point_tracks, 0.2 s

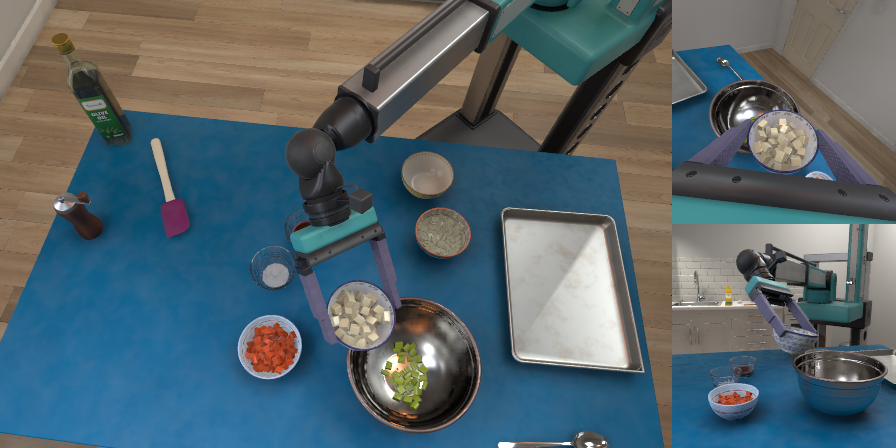R 42 147 776, 29 93 23, -83 37 -41, 113. Camera 1826, 0 -46 -89
0: (339.5, 246.3, 0.748)
1: (394.5, 297.9, 0.804)
2: (326.2, 335.3, 0.749)

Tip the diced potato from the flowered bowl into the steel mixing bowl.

0: (359.4, 268.7, 0.729)
1: (405.7, 322.8, 0.789)
2: (344.4, 358.2, 0.730)
